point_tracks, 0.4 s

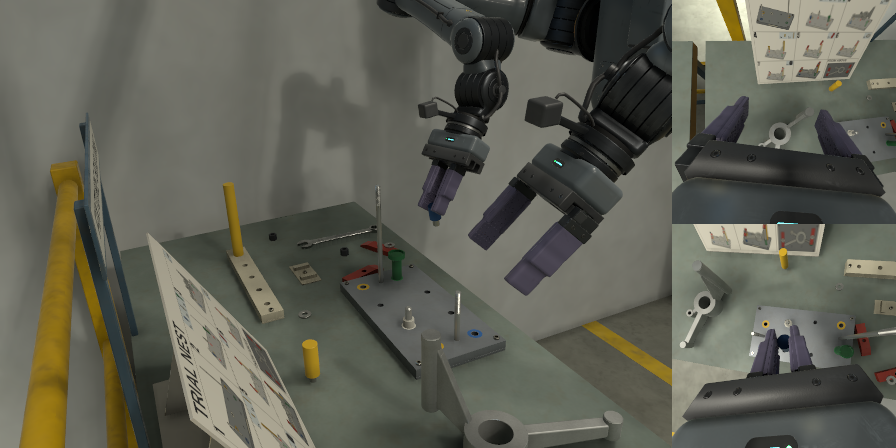R 163 -33 938, -39 92 0, -63 -27 73, 19. L 176 33 595, -62 75 23, -13 -39 91, 94. Camera 587, -6 -91 -40
0: (460.0, 137.5, 0.937)
1: (441.0, 206.4, 0.924)
2: (423.5, 200.8, 0.952)
10: (582.3, 166.8, 0.567)
11: (481.2, 232.7, 0.647)
12: (524.3, 280.2, 0.543)

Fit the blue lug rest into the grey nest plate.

0: (485.4, 193.1, 0.949)
1: (464.6, 259.4, 0.925)
2: (453.9, 256.2, 0.938)
10: (582.5, 167.0, 0.567)
11: (481.3, 232.8, 0.647)
12: (524.4, 280.3, 0.543)
